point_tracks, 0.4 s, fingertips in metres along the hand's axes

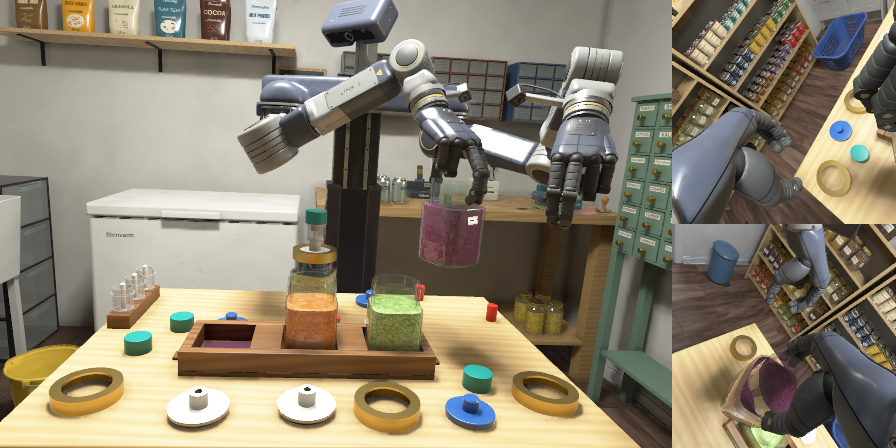R 193 -52 745, -5 98 19, 50 19 -85, 71, tips 14 4 125, 23 90 125, 6 90 125, -10 43 56, -22 42 51. L 314 -13 639, -5 98 20, 45 -15 88, 40, tips 15 -19 125, 23 -74 125, 7 -74 125, -10 -40 66, -22 -39 60. Base. Camera 1187, 5 -98 -19
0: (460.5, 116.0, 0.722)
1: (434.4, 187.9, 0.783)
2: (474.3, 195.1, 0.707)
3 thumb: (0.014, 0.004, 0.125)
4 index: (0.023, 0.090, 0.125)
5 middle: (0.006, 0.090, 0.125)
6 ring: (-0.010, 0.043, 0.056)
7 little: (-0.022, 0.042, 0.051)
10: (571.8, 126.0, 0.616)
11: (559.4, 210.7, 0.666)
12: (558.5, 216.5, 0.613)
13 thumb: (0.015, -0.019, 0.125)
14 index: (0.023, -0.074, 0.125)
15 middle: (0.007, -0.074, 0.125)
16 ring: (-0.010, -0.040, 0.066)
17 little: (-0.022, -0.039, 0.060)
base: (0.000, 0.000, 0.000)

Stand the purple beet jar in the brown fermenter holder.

0: (409.7, 78.3, 0.698)
1: (391.1, 155.8, 0.755)
2: (417.2, 159.0, 0.687)
3 thumb: (0.021, 0.070, 0.100)
4 index: (0.021, 0.053, 0.119)
5 middle: (0.005, 0.055, 0.115)
6 ring: (-0.010, 0.042, 0.056)
7 little: (-0.021, 0.041, 0.051)
10: (571.4, 125.7, 0.617)
11: (559.1, 210.4, 0.666)
12: (558.2, 216.0, 0.614)
13 thumb: (0.015, -0.020, 0.124)
15 middle: (0.007, -0.075, 0.125)
17 little: (-0.021, -0.039, 0.060)
